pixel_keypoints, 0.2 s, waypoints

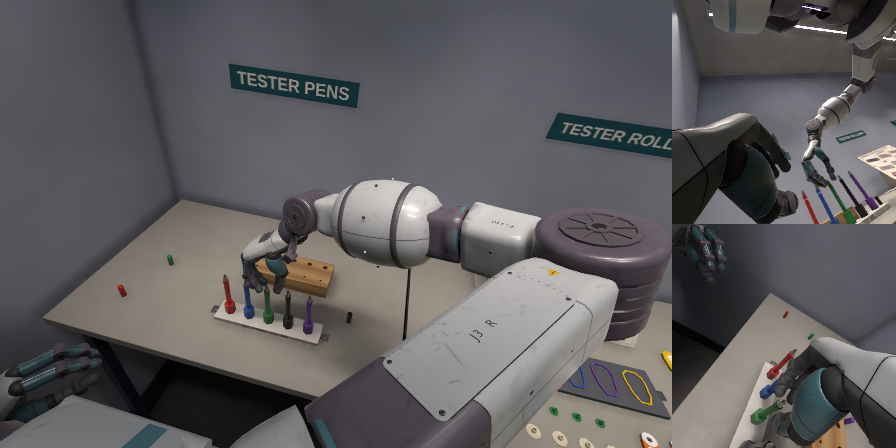R -163 147 788, 2 82 58, -94 -18 28, 22, tips 22 37 153, 34 79 155, 9 80 155. L -470 280 616, 71 -12 69, -28 86 43, 30, tips 22 -33 154, 30 -83 155, 6 -84 154. Base. Camera 1598, 8 -80 -60

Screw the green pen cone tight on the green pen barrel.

R424533498442589508423589495t500500500i500500500m500501500 L163765500254732502253703498t500500500i500500500m500500500 B500500500
